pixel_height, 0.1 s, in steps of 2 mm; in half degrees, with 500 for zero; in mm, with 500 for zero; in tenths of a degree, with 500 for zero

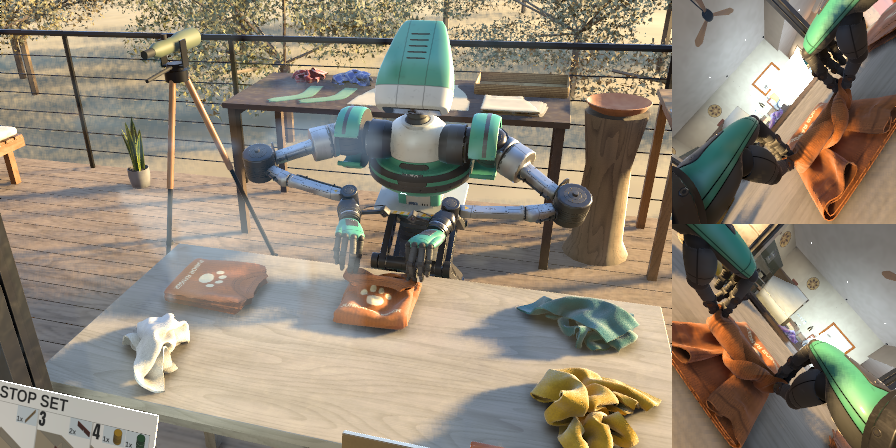R 14 860 1463, -14 84 -52, 12 -51 -85, 1, tips 16 39 124, 22 54 127, 6 56 126, -13 47 122, -28 49 109. L 168 864 1417, -22 83 -52, 59 54 60, 0, tips 15 -39 124, 21 -52 126, 5 -52 125, -13 -47 122, -28 -49 109. Base. Camera 1733, -2 45 89, 100 4 0

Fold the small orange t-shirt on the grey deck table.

R352270429496500501499t504538479i497475487m499486492r500500500l500501500 L412279426497500501500t505461478i497525489m500509495r500500500l500500500 B500500500
